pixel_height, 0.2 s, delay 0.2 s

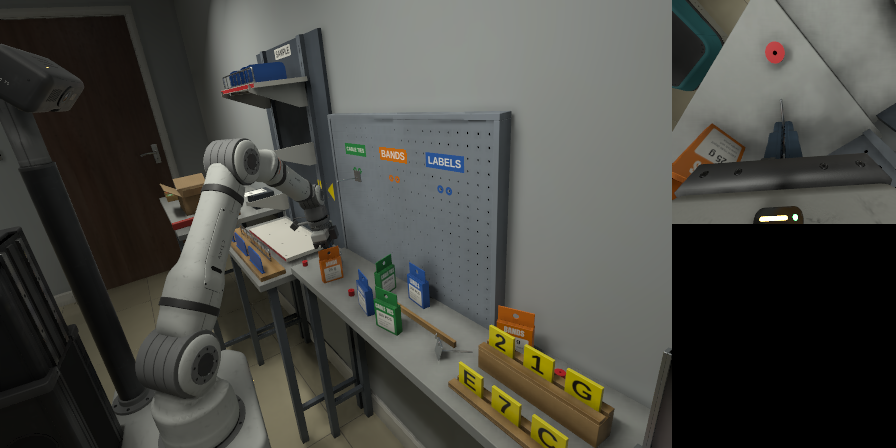R -81 528 1074, 17 99 -4, 20 1 98, 3. Base. Camera 543, -5 35 94, 99 13 0

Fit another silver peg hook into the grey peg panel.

R331258023500500500497 B500500500
